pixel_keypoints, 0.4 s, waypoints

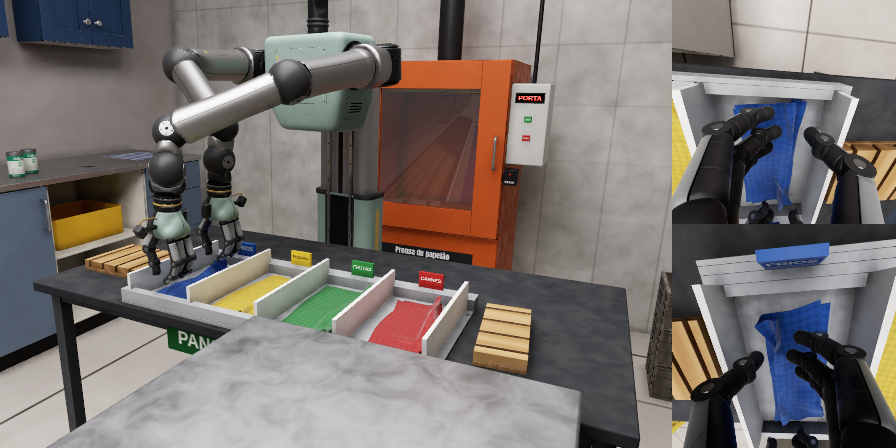R -295 69 1327, -6 96 28, 89 18 -41, 25, tips 0 -33 145, 23 20 147, 0 10 147, -23 20 147. L -376 107 1172, -9 95 29, -89 -21 41, 25, tips 0 33 145, 23 -20 147, 0 -10 147, -23 -20 146. Base. Camera 460, 1 -97 -25

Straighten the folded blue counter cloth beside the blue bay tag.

R383478503374543504391549501t500499500i500500500m500500500r500500500 L331500504325573502338579505t500499500i500500500m500501500r500500500 B500501500
